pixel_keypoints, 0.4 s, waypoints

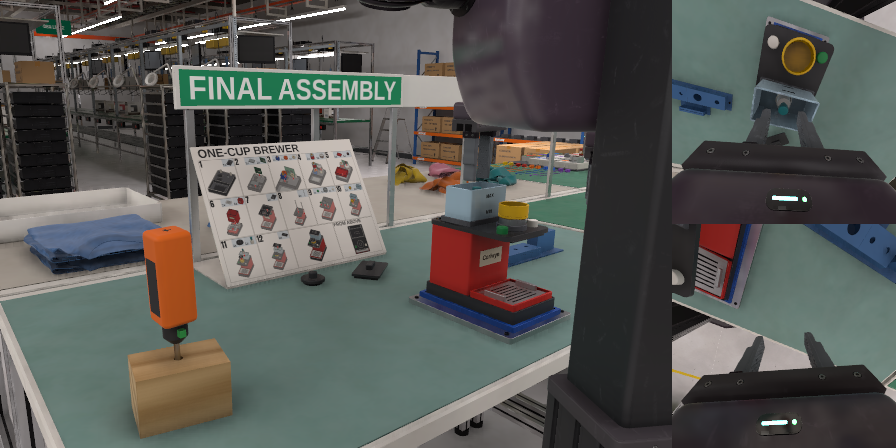R 475 -53 1013, -1 97 23, 38 -21 90, 58. L 247 -90 959, -1 97 23, -67 17 -72, 38. Base. Camera 374, 1 -97 -23

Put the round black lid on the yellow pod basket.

R761359500754461500753452500 L596316528586421522597415533 B500500501
